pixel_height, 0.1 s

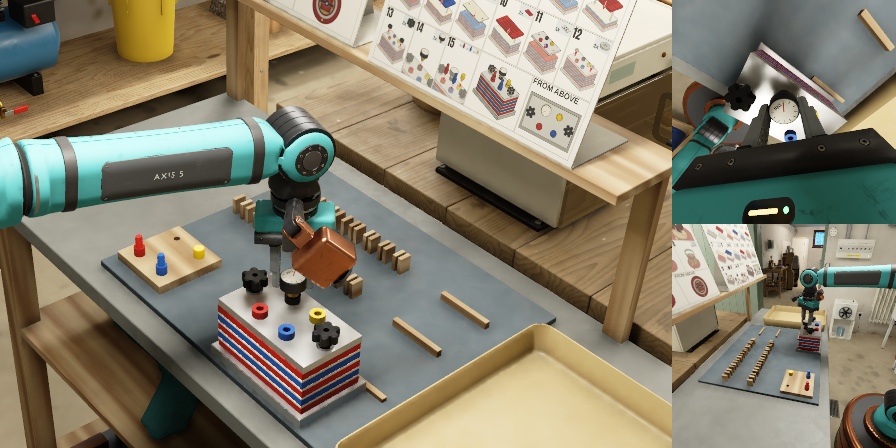R -13 984 1299, 1 100 0, 100 -1 0, 38. Base. Camera 1146, 3 56 83, 100 -5 0

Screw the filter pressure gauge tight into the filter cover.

R292277161500567500492 B500500500
